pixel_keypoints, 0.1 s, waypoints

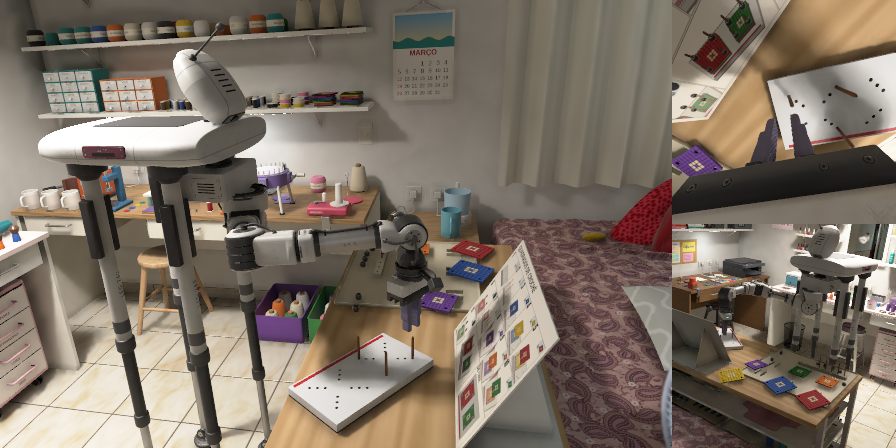R 173 228 1153, 6 94 34, -73 27 -62, 20. Base. Camera 723, -5 -94 -34

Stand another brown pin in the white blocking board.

R568545555574608554562618552 B500500500
